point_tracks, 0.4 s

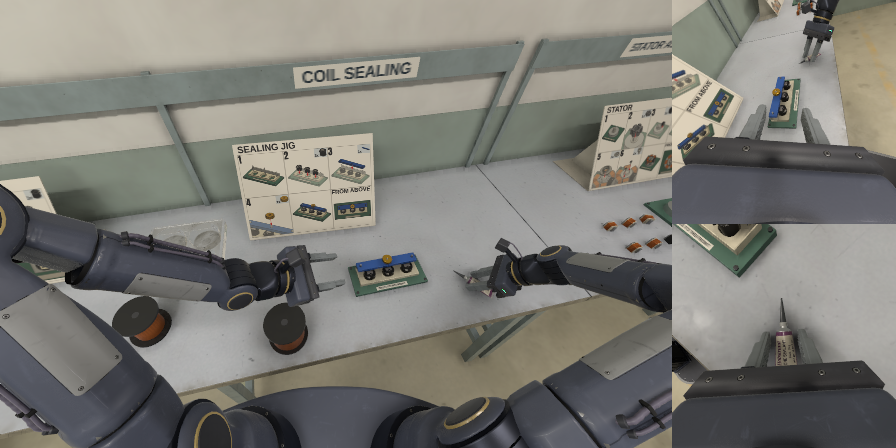R 394 162 817, -46 32 83, 55 -63 55, 39. L -3 102 634, 77 -1 63, 29 89 -35, 50. Base. Head 0 49. Camera 740, 0 -66 -75
0: (513.5, 272.3, 0.718)
1: (469.5, 287.5, 0.801)
2: (475.4, 272.3, 0.833)
10: (285.8, 275.8, 0.558)
11: (338.2, 284.4, 0.622)
12: (329.0, 254.4, 0.647)
base: (0.000, 0.000, 0.000)
head: (0.000, 0.852)

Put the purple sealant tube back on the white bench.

0: (514.7, 271.3, 0.715)
1: (470.1, 287.8, 0.796)
2: (476.6, 270.7, 0.832)
10: (285.8, 275.8, 0.558)
11: (338.3, 284.4, 0.622)
12: (329.0, 254.5, 0.646)
head: (-0.003, 0.851)
